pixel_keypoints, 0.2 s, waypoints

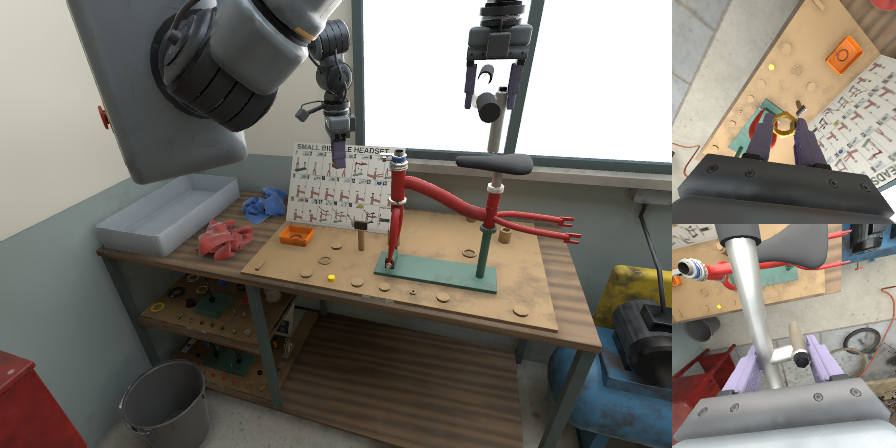R 282 -226 673, 6 86 50, 94 12 -31, 61. L 8 -166 962, 6 86 51, -16 -49 86, 31. Base. Camera 698, -6 -86 -50

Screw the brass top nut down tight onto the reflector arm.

R662204499631314496672314501 L505306471506377459509380487 B500500500
